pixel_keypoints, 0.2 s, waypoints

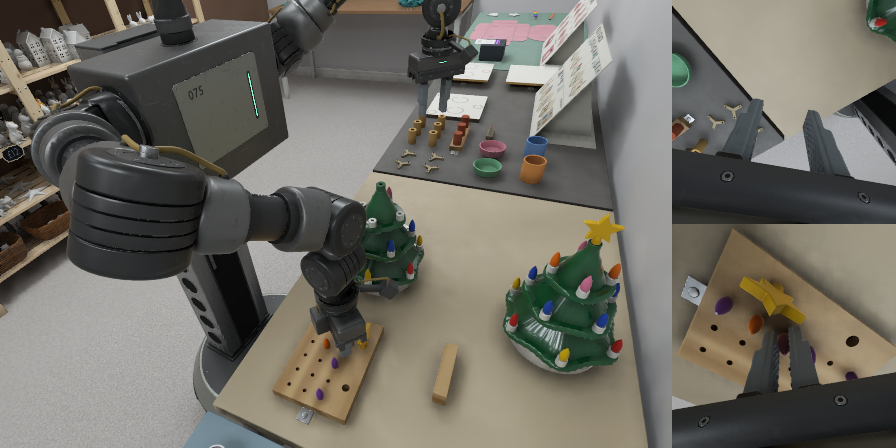R 12 217 686, 7 77 63, 39 56 -73, 11. L 219 -262 865, 8 77 63, -95 25 -19, 40. Base. Camera 1460, -8 -77 -63

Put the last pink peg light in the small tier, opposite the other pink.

R505551472510615473509633477 L600243500 B500500500
